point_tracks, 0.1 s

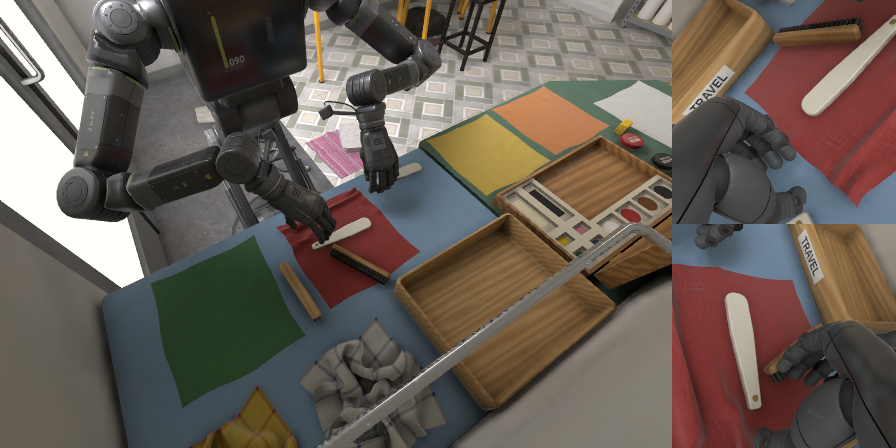R -60 5 714, 1 61 79, 99 12 -11, 55, tips 15 12 125, 21 82 126, 4 82 125, -13 82 121, -28 84 109. L 88 -105 817, 2 57 82, -29 -78 55, 24, tips 15 -27 124, 21 -67 125, 4 -67 125, -13 -68 121, -27 -70 110. Base. Camera 663, -2 -57 -82
0: (302.8, 187.3, 0.619)
1: (291.4, 223.2, 0.718)
2: (324.5, 227.3, 0.710)
3: (0.015, 0.012, 0.125)
4: (0.021, 0.082, 0.126)
5: (0.004, 0.082, 0.125)
6: (-0.013, 0.082, 0.121)
7: (-0.028, 0.084, 0.109)
10: (373.3, 145.1, 0.718)
11: (366.8, 175.4, 0.829)
12: (372.9, 187.8, 0.805)
13: (0.015, -0.027, 0.124)
14: (0.021, -0.067, 0.125)
15: (0.004, -0.067, 0.125)
16: (-0.013, -0.068, 0.121)
17: (-0.027, -0.070, 0.110)
base: (0.000, 0.000, 0.000)

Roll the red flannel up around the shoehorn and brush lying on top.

0: (309.9, 189.9, 0.614)
1: (297.1, 228.5, 0.709)
2: (331.2, 228.1, 0.708)
5: (0.004, 0.082, 0.126)
10: (378.0, 142.5, 0.718)
11: (370.7, 173.0, 0.830)
12: (377.2, 185.8, 0.804)
13: (0.015, -0.026, 0.124)
14: (0.021, -0.067, 0.126)
17: (-0.027, -0.069, 0.110)
